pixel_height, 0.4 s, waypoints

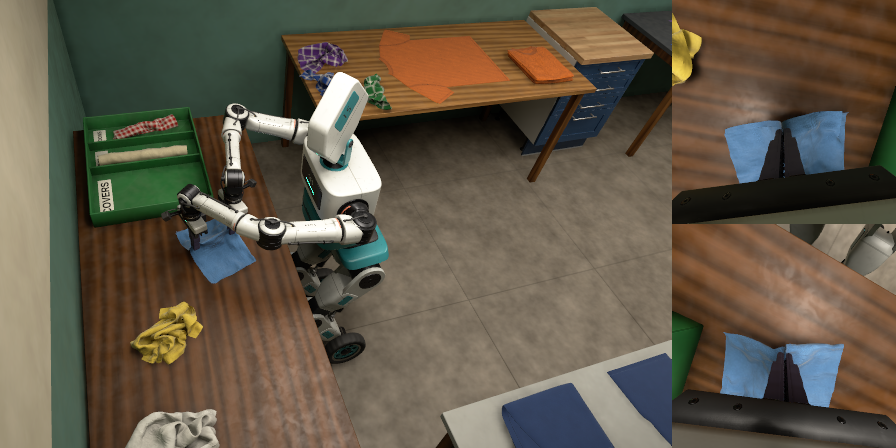R -202 1539 1295, -6 100 -4, 61 0 -79, 2. L -318 1537 1207, 0 100 0, -61 0 80, 3. Base. Camera 1606, 9 74 66, 99 -12 0

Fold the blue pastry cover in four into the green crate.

R229218125501495500498 L193235128501495498501
